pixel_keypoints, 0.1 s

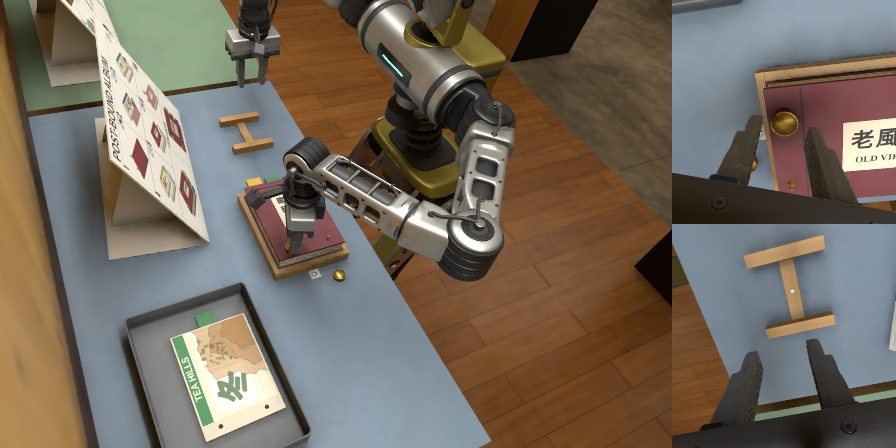R -196 -333 1240, -16 63 76, -89 24 -39, 39. L -81 28 1030, -17 63 76, -11 -78 62, 38. Base. Camera 906, 16 -63 -76

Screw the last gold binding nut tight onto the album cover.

R417214500427281500403286500 L464458500449504496465536505
